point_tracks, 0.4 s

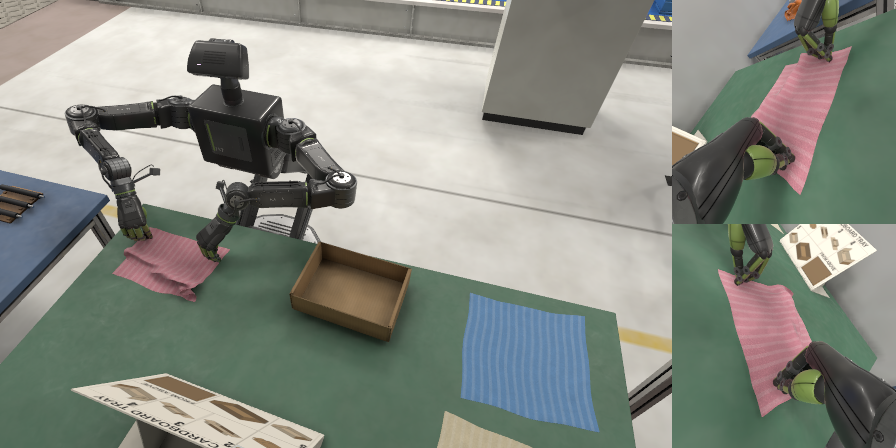R -602 36 1348, 2 69 72, 38 66 -65, 0, tips 14 50 123, 22 50 126, 4 47 125, -13 47 122, -28 49 109. L -370 87 1294, 1 69 73, 85 -39 36, 0, tips 14 -52 123, 23 -50 126, 4 -47 125, -13 -47 122, -28 -49 110. Base. Camera 1014, -2 -68 -73
0: (132.7, 207.1, 1.261)
1: (146.0, 232.0, 1.354)
2: (146.6, 236.3, 1.341)
3: (0.014, 0.050, 0.123)
4: (0.022, 0.050, 0.126)
5: (0.004, 0.047, 0.125)
6: (-0.013, 0.047, 0.122)
7: (-0.028, 0.049, 0.109)
10: (205.2, 224.7, 1.207)
11: (217.3, 250.1, 1.297)
12: (211.1, 252.8, 1.290)
13: (0.014, -0.052, 0.123)
14: (0.023, -0.050, 0.126)
15: (0.004, -0.047, 0.125)
16: (-0.013, -0.047, 0.122)
17: (-0.028, -0.049, 0.110)
base: (0.000, 0.000, 0.000)

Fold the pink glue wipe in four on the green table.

0: (137.0, 202.6, 1.277)
1: (150.0, 227.4, 1.370)
2: (150.6, 231.6, 1.357)
3: (0.021, 0.088, 0.099)
4: (0.018, 0.024, 0.112)
5: (0.005, 0.035, 0.118)
6: (-0.013, 0.048, 0.122)
7: (-0.028, 0.050, 0.109)
10: (209.8, 219.3, 1.224)
11: (221.5, 244.6, 1.315)
12: (215.4, 247.2, 1.308)
13: (0.021, -0.089, 0.098)
14: (0.018, -0.025, 0.113)
15: (0.005, -0.036, 0.118)
